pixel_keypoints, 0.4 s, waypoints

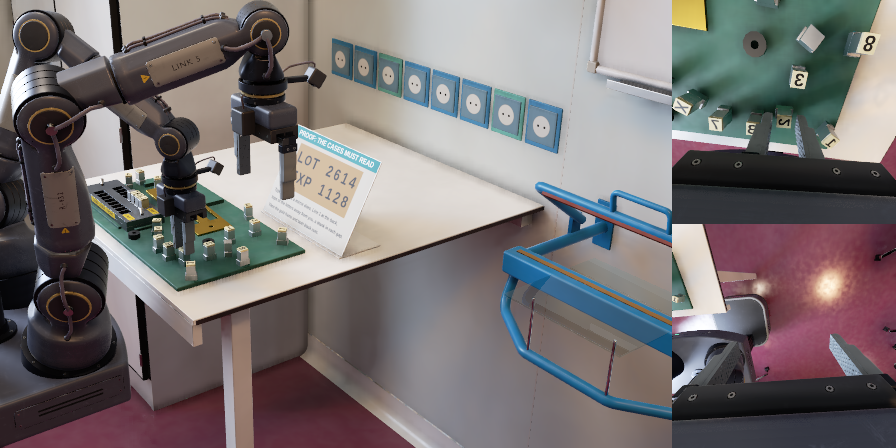R -107 -68 1327, -2 91 41, 60 34 -73, 110. L -303 42 1771, -2 91 41, 64 32 -69, 28. Base. Camera 818, 1 -91 -41

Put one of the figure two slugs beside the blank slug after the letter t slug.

R427314500406412500452450500 L345458504354547504342535504 B500500500
